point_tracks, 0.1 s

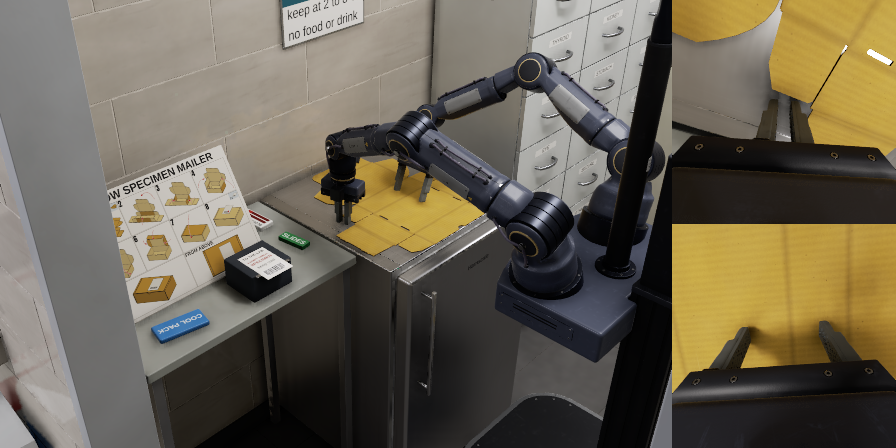R 212 -91 2212, -22 93 30, -70 -37 62, 84. L 21 -15 2109, 2 85 53, 88 24 -41, 14. Base. Camera 1122, -2 -85 -53
0: (419.9, 150.9, 2.176)
1: (423.0, 197.4, 2.180)
2: (395.5, 184.9, 2.244)
10: (341.9, 178.8, 2.045)
11: (348.1, 218.9, 2.102)
12: (337.0, 216.0, 2.116)
base: (0.000, 0.000, 0.000)

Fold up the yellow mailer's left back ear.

0: (419.4, 154.7, 2.181)
1: (422.7, 201.0, 2.185)
2: (395.3, 188.5, 2.250)
10: (344.0, 177.6, 2.050)
11: (350.4, 217.6, 2.107)
12: (339.3, 214.7, 2.121)
